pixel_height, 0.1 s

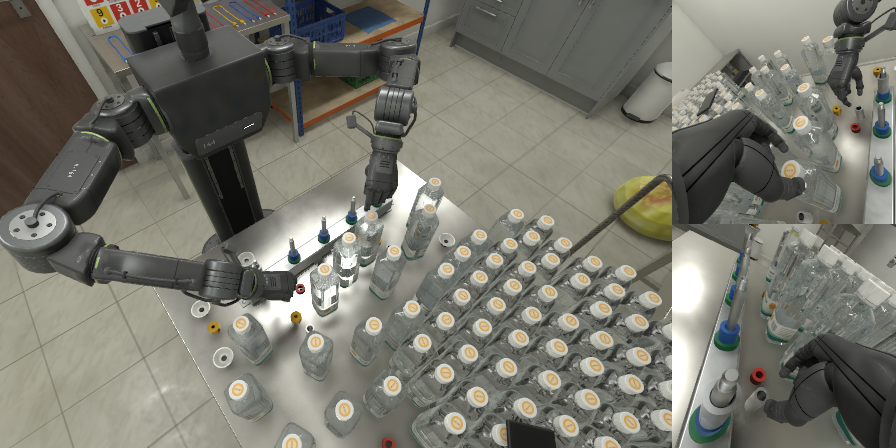R -110 737 326, -3 98 19, 99 0 17, 18, tips 12 18 104, 13 61 105, 6 37 62, -8 34 55, -18 32 50. L 84 573 468, -14 99 1, 4 0 100, 21, tips 13 -16 105, 13 -63 106, 5 -36 62, -8 -34 55, -18 -33 50. Base. Camera 823, 2 82 57, 100 -3 0

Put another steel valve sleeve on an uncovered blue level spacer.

R281287075500500500501t500500500m500500500r500500500l500500500 L366198249500500500501t500500500i500500500m500500500r500500499l500500500 B500500500
